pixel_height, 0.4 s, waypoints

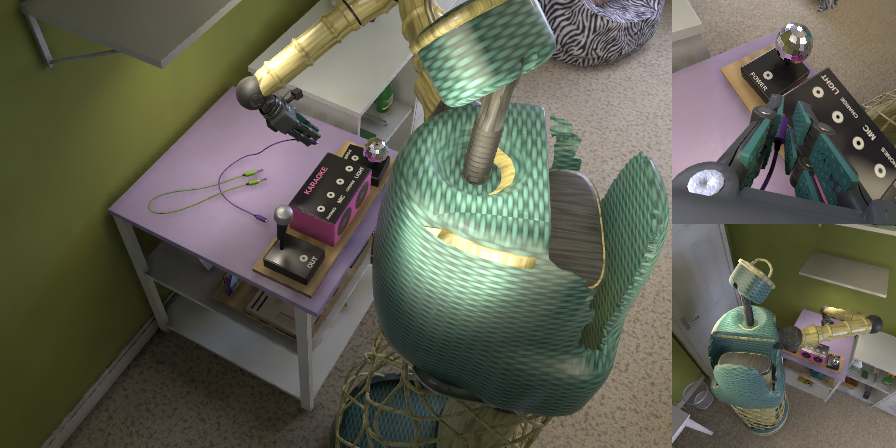R -53 1273 1307, 63 77 13, 21 -1 -98, 13. Base. Camera 1496, 1 79 61, 100 -2 0

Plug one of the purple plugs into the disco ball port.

R322130219488447526487 B500500500
